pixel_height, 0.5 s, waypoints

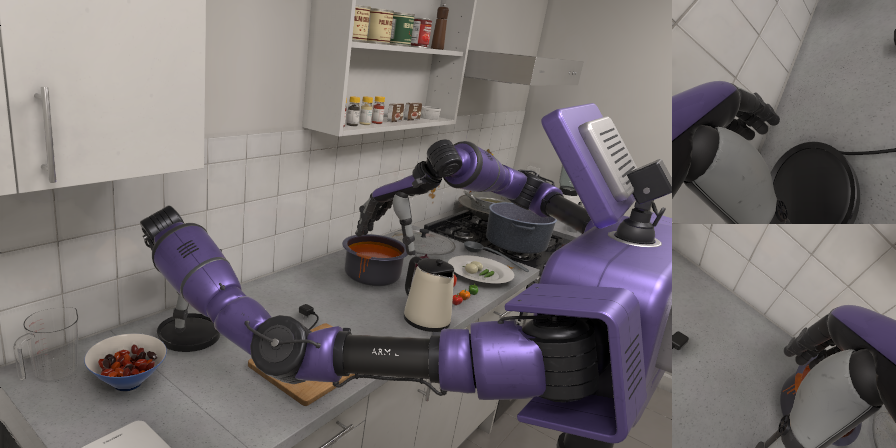R 220 607 1601, 0 100 0, -74 0 67, 168, tips 26 -18 216, 37 182 218, 7 183 219, -22 184 213, -49 181 180. L -343 774 1355, 1 100 1, -2 1 -100, 168, tips 26 33 207, 37 -196 209, 7 -197 210, -22 -198 204, -49 -195 171. Camera 875, 3 34 94, 100 -10 0

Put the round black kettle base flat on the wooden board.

R384238268 L190308089501498501500t500499501i500502502m500500500r500501501l500501501
